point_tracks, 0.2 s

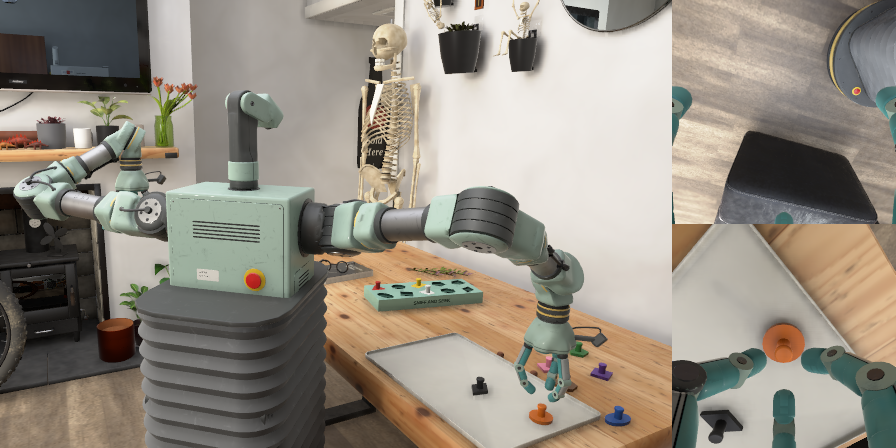R 417 329 1071, -2 98 21, -69 14 -71, 32, tips 0 -24 146, 20 12 147, -21 12 146. L -579 -7 1540, -2 98 21, 97 7 -24, 142, tips 0 82 147, 71 -41 147, -71 -41 147. Base. Camera 609, 2 -98 -21
0: (549.8, 331.3, 1.046)
1: (548.9, 382.8, 1.090)
2: (538.4, 392.2, 1.053)
3: (0.000, -0.024, 0.146)
4: (0.020, 0.012, 0.147)
5: (-0.021, 0.012, 0.146)
10: (131.0, 178.9, 1.515)
11: (158.5, 222.4, 1.520)
12: (109.1, 218.5, 1.560)
13: (0.000, 0.082, 0.147)
14: (0.071, -0.041, 0.147)
15: (-0.071, -0.041, 0.147)
base: (0.000, 0.000, 0.000)

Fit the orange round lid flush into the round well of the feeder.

0: (549.7, 332.8, 1.047)
1: (548.9, 384.2, 1.090)
2: (538.3, 393.7, 1.053)
5: (-0.021, 0.012, 0.147)
10: (131.1, 178.9, 1.515)
11: (158.5, 222.4, 1.520)
12: (109.2, 218.5, 1.560)
